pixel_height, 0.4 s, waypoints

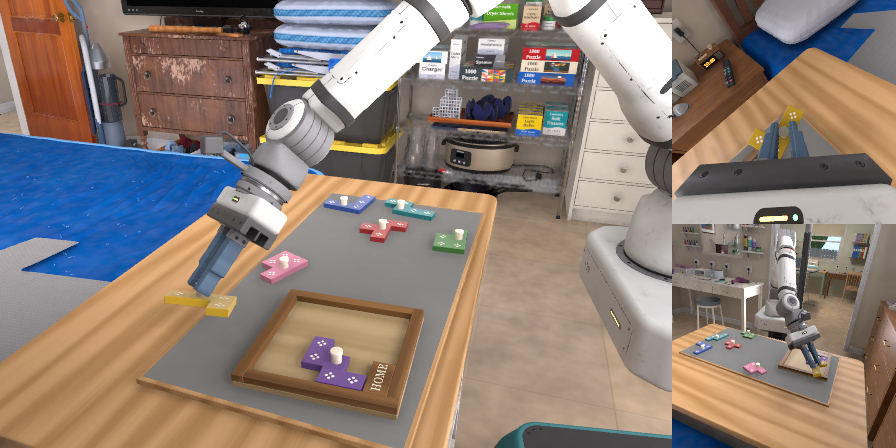R -165 348 584, -53 69 -49, -54 17 82, 14. Camera 462, 0 42 91, 100 0 0

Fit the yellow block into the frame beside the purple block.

R225278115498551495486
